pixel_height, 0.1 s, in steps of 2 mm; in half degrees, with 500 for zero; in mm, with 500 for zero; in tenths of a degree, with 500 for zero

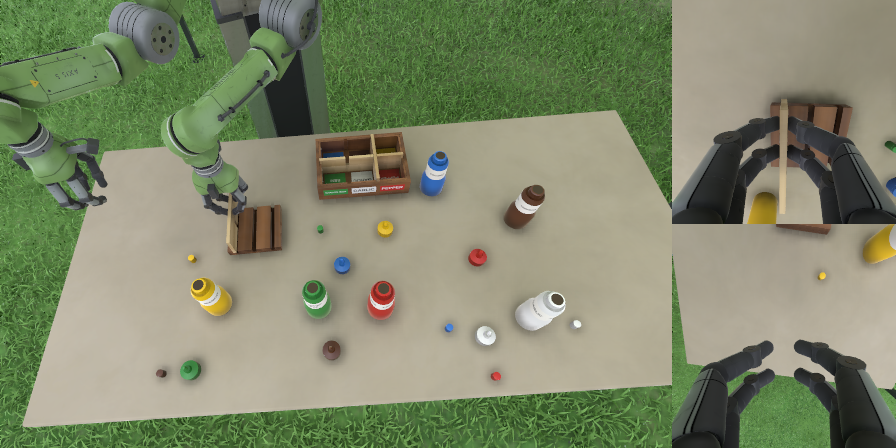R -537 620 421, 0 100 0, 23 0 -97, 22, tips 18 -19 146, 18 19 146, -18 19 147, -18 -19 146. L -292 753 463, -1 100 0, 100 1 8, 1, tips 19 8 146, 18 -9 146, -18 -9 146, -18 8 146. Base. Camera 1595, -5 88 47, 100 5 0

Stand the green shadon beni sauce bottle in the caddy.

R094192487500496500507t500493500i500506500m500506500r500494500 L240193431500500500499t500474484i500537474m500536476r500465476 B500500500
